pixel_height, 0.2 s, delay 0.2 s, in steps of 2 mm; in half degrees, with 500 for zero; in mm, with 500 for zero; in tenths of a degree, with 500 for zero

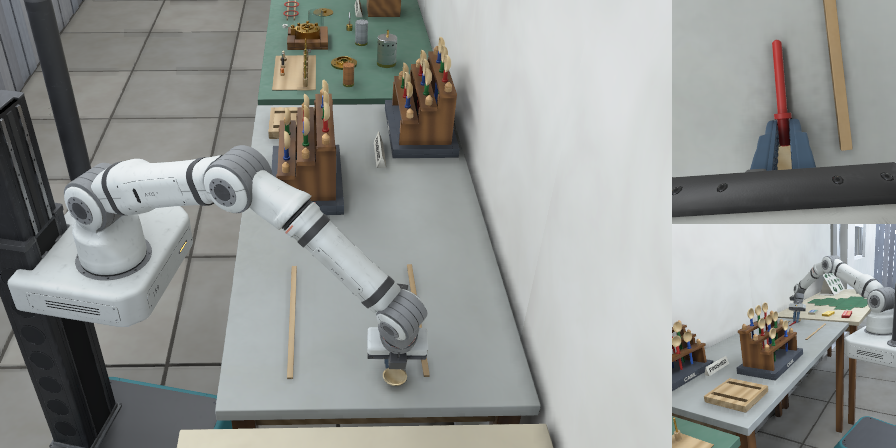R 117 1103 1003, 1 93 36, 100 0 -2, 11. Base. Camera 1969, 0 60 80, 100 0 0

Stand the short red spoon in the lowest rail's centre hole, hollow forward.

R393355441499498502489 B500500500
